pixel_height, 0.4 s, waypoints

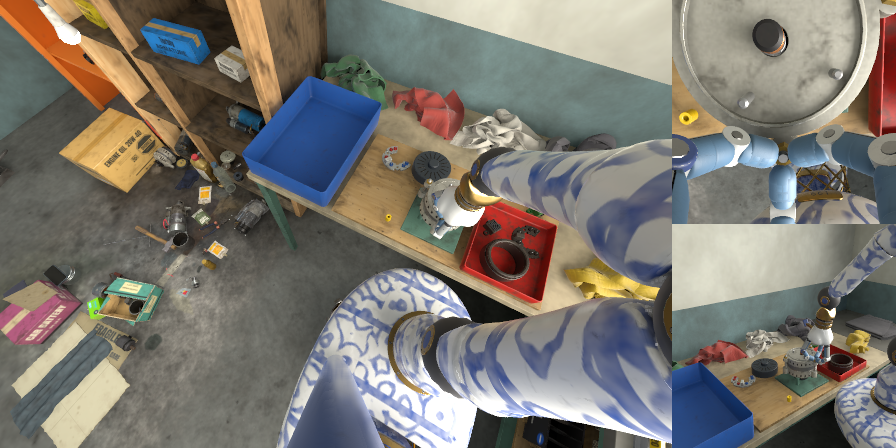R 264 571 262, 7 99 14, 44 9 -89, 9, tips 0 -13 133, 11 5 133, -11 5 132. Base. Camera 711, 0 91 40, 100 0 0

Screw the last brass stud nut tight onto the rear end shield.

R443219139502532505507t500497499i505502501m498503500 B500500500
